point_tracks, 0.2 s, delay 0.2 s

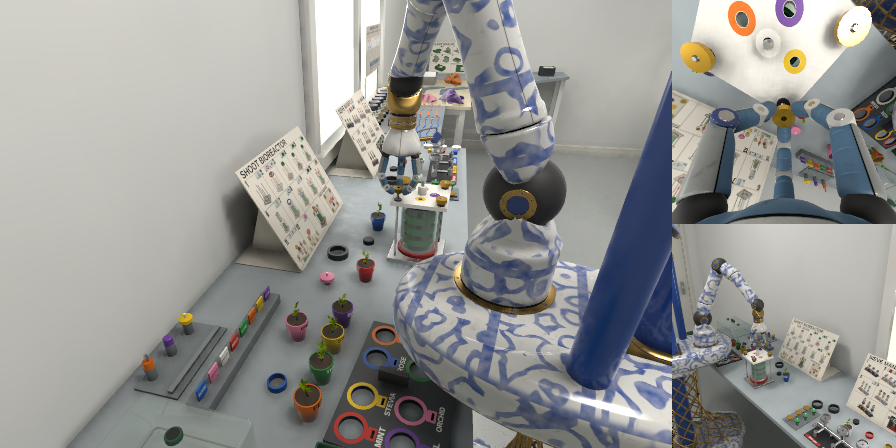R 153 -88 965, 2 87 48, -22 48 -85, 21, tips 0 -18 146, 16 9 146, -16 9 146. Base. Camera 602, -2 -88 -48
0: (400.8, 138.3, 0.907)
1: (398.6, 183.3, 0.982)
2: (397.2, 190.0, 0.947)
3: (0.000, -0.018, 0.146)
4: (0.016, 0.009, 0.146)
5: (-0.016, 0.009, 0.146)
base: (0.000, 0.000, 0.000)

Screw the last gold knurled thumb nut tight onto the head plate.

0: (400.6, 140.6, 0.910)
1: (398.2, 186.5, 0.979)
2: (397.2, 190.8, 0.957)
3: (0.000, -0.006, 0.141)
4: (0.002, 0.001, 0.138)
5: (-0.002, 0.000, 0.138)
